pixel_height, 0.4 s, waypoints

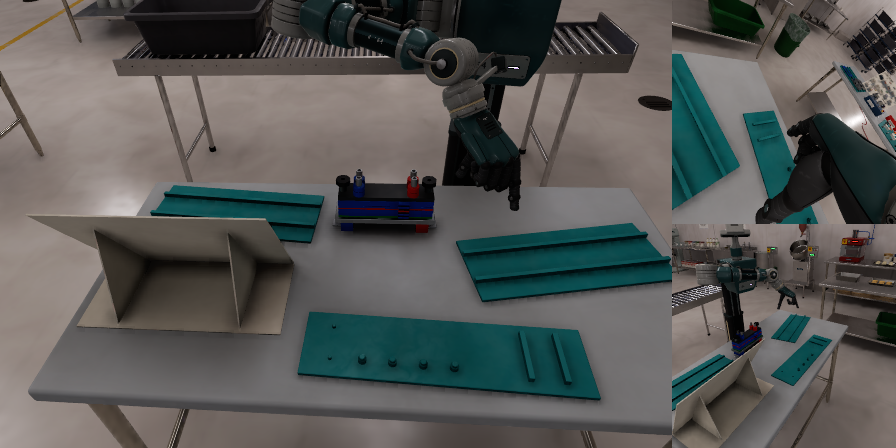R 244 487 640, -1 100 1, 59 1 -81, 72, tips 15 -12 123, 15 106 124, 6 44 74, -10 40 66, -21 39 60. Base. Camera 751, -2 66 75, 100 4 0

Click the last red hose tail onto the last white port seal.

R489190264500502500499t500500500i500500500m500500500r500500500l500500500
